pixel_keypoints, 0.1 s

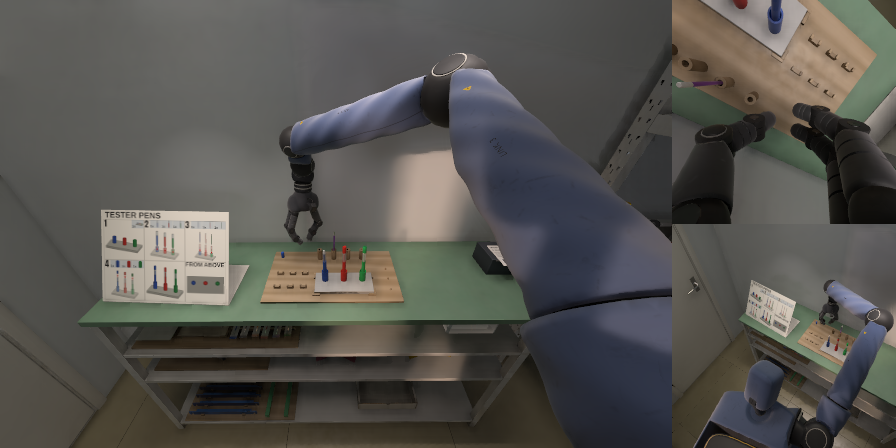R -119 47 894, -4 91 42, -87 17 -45, 20, tips 0 -22 176, 15 20 178, -15 20 178. Head -13 32. Camera 1500, 0 -85 -53

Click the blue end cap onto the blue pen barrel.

R455477530462519532449523527t500500500i500500500m500500500
